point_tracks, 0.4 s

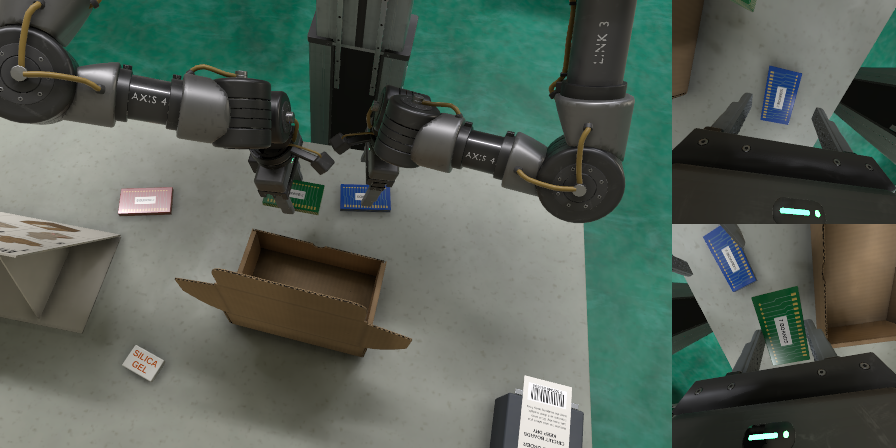R -77 -56 928, 13 45 88, -19 89 -42, 55. L 59 -85 1003, -20 41 89, 2 -91 42, 84. Base. Camera 943, 3 -43 -90
0: (274.7, 151.8, 0.822)
1: (295.6, 172.5, 0.944)
2: (286.0, 209.7, 0.912)
10: (384.5, 143.2, 0.896)
11: (366.2, 154.3, 1.024)
12: (366.8, 202.5, 0.981)
base: (0.000, 0.000, 0.000)

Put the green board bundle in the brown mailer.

0: (287.8, 213.2, 0.777)
1: (308.3, 230.9, 0.896)
2: (297.9, 265.7, 0.869)
10: (384.3, 143.0, 0.896)
11: (366.0, 154.1, 1.025)
12: (366.6, 202.3, 0.981)
